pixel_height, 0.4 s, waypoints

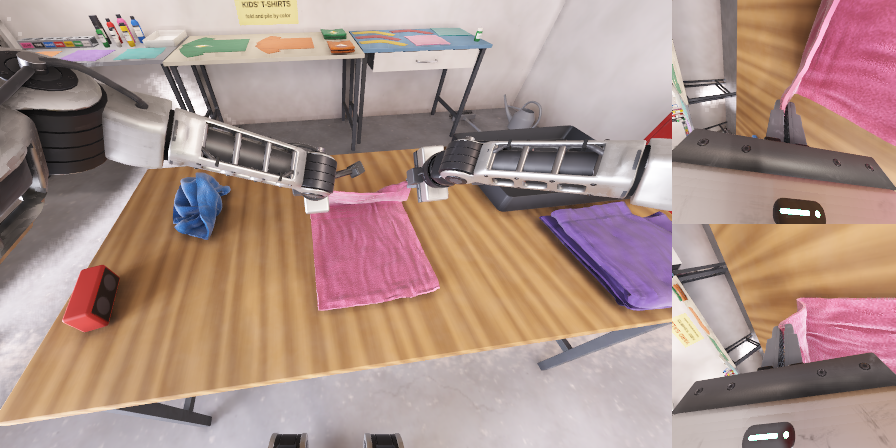R 191 399 499, -10 74 67, 10 67 -73, 4. L -53 398 462, -10 74 66, 10 67 -73, 3. Base. Head 0 48. Camera 518, 0 74 67, 100 0 0

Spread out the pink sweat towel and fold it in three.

R412194098500500500497 L314205097500500500502 B500500500
